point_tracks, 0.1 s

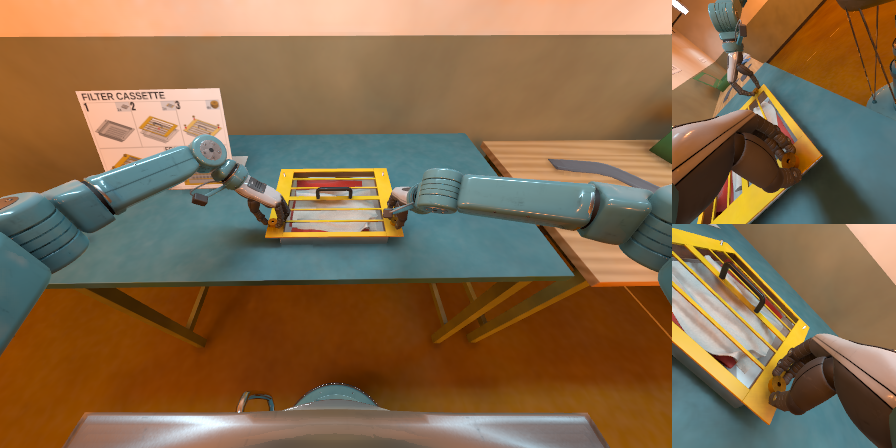R 163 -11 614, 0 64 77, -5 -77 64, 19, tips 12 28 125, 26 62 126, 6 63 125. L -172 -7 611, 0 64 77, -100 -2 2, 20, tips 15 -26 124, 25 -61 126, 6 -62 126. Base. Head 0 50. Camera 520, 0 -64 -77
0: (405.3, 185.0, 0.522)
1: (396.3, 224.3, 0.601)
2: (393.2, 213.6, 0.626)
3: (0.012, 0.028, 0.125)
4: (0.026, 0.062, 0.126)
5: (0.006, 0.063, 0.125)
10: (260.8, 186.7, 0.519)
11: (264.7, 220.1, 0.612)
12: (279.3, 220.5, 0.611)
13: (0.015, -0.026, 0.124)
14: (0.025, -0.061, 0.126)
15: (0.006, -0.062, 0.126)
base: (0.000, 0.000, 0.000)
head: (0.000, 0.871)

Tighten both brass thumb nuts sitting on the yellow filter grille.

0: (405.2, 185.3, 0.523)
1: (397.6, 224.7, 0.602)
2: (391.7, 213.6, 0.628)
3: (0.012, 0.027, 0.125)
4: (0.025, 0.064, 0.125)
5: (0.006, 0.065, 0.125)
10: (260.6, 186.5, 0.521)
11: (263.6, 221.5, 0.610)
12: (279.4, 218.8, 0.616)
13: (0.015, -0.024, 0.124)
14: (0.025, -0.063, 0.125)
15: (0.006, -0.063, 0.125)
head: (-0.002, 0.872)
